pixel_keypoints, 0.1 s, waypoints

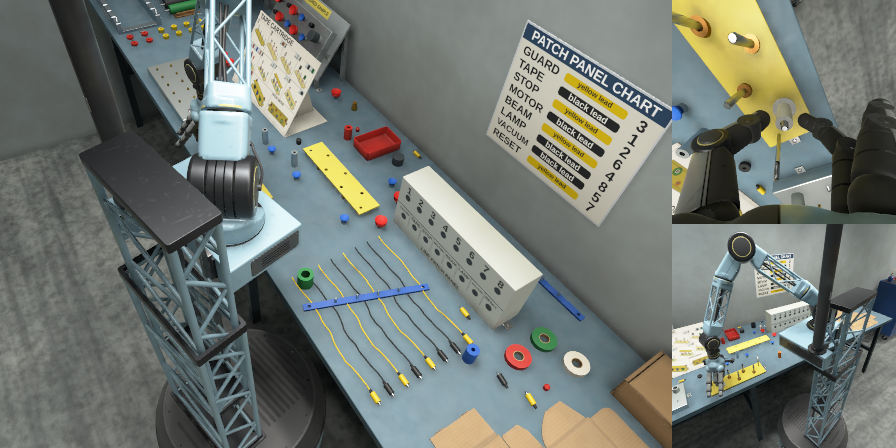R -417 -287 1738, -6 65 76, -100 -1 -6, 37, tips 0 -31 175, 30 113 167, 0 30 178, -30 117 164. Base. Camera 1228, 6 -65 -76

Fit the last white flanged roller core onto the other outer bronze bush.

R374319484389363485368362485t500500500i500513489m500500501r500507494 B500500500
